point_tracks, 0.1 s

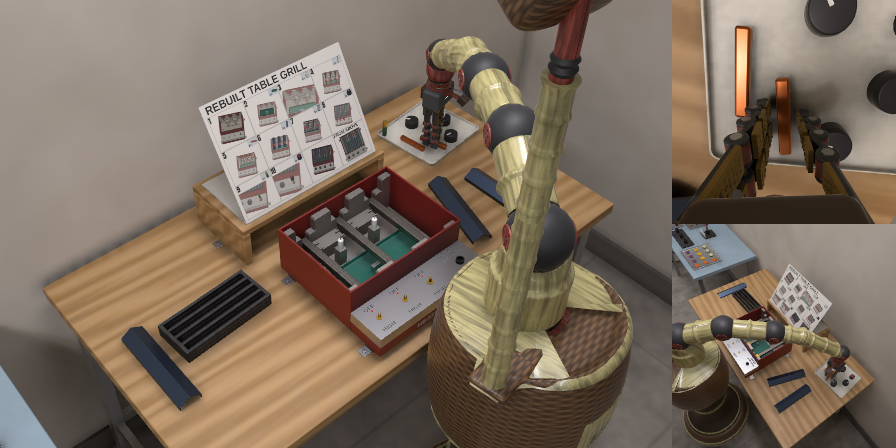R 281 -249 2349, 0 71 70, 56 -58 59, 26. Base. Camera 1503, 0 -71 -70
0: (436.2, 102.2, 2.265)
1: (428.8, 140.5, 2.335)
2: (436.8, 132.2, 2.362)
base: (0.000, 0.000, 0.000)

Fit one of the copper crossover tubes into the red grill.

0: (436.2, 102.1, 2.265)
1: (430.5, 138.7, 2.341)
2: (435.0, 134.0, 2.356)
